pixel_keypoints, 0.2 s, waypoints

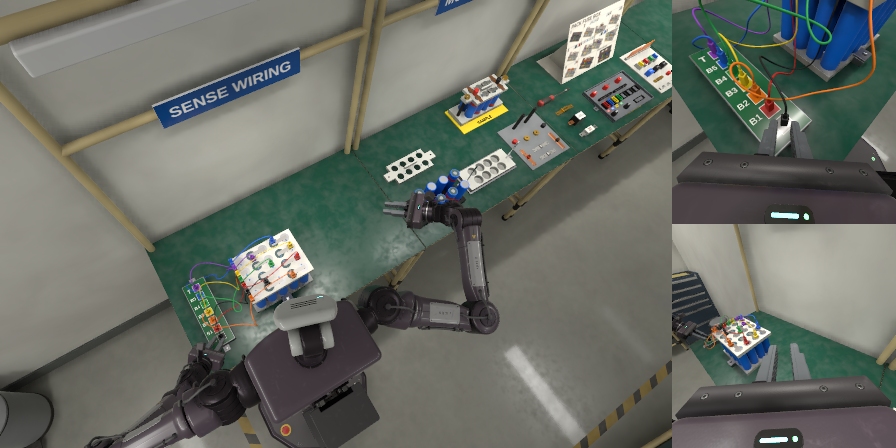R 174 -53 1350, -93 -10 35, 25 -87 42, 18. L -422 419 1438, 12 -34 93, 97 25 -4, 18. Base. Camera 1560, 7 -42 -91

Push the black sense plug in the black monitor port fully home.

R586480500549482500551468500 L364716474389686475368677476 B500500500
